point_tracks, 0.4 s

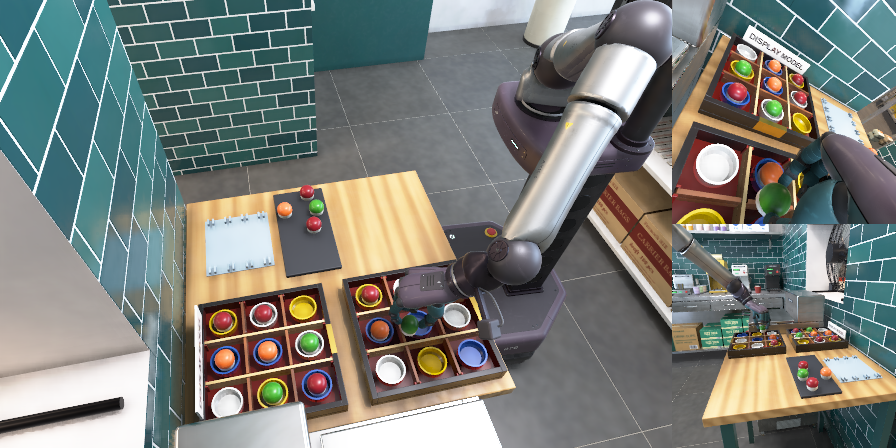R 136 176 816, -4 63 77, -99 -15 7, 16, tips 15 25 124, 15 69 125, 7 44 70, -10 41 63, -21 40 57. Base. Camera 831, 0 -64 -77
0: (422.5, 285.1, 0.723)
1: (419.5, 321.6, 0.815)
2: (400.0, 318.3, 0.817)
3: (0.015, 0.025, 0.124)
4: (0.015, 0.069, 0.125)
5: (0.007, 0.044, 0.070)
6: (-0.010, 0.041, 0.063)
7: (-0.021, 0.040, 0.057)
base: (0.000, 0.000, 0.000)

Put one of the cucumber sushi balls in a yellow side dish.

0: (452.4, 317.0, 0.709)
1: (441.9, 349.9, 0.801)
2: (430.2, 349.1, 0.801)
3: (0.016, 0.029, 0.124)
4: (0.016, 0.064, 0.125)
5: (0.007, 0.044, 0.071)
6: (-0.010, 0.041, 0.062)
